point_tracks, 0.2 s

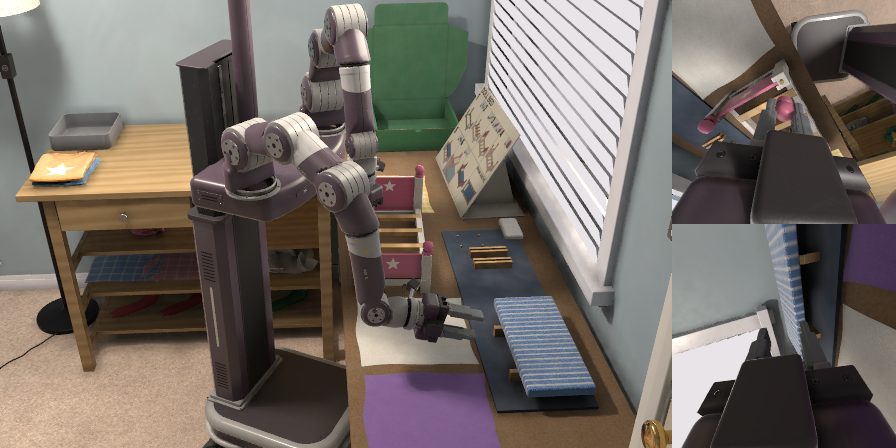R 298 219 1636, 97 18 15, -23 84 49, 43. L 65 8 1859, 2 86 51, -74 -33 59, 24. Base. Camera 1876, -2 -86 -50
0: (419.5, 314.7, 1.618)
1: (476.9, 312.6, 1.621)
2: (467.7, 334.9, 1.651)
10: (360.9, 183.1, 1.798)
11: (354.4, 223.3, 1.872)
12: (368.0, 229.2, 1.846)
base: (0.000, 0.000, 0.000)

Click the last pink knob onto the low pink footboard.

0: (419.5, 314.6, 1.619)
1: (476.9, 312.4, 1.621)
2: (467.7, 334.8, 1.651)
10: (357.5, 187.2, 1.788)
11: (352.4, 228.1, 1.859)
12: (362.9, 232.9, 1.838)
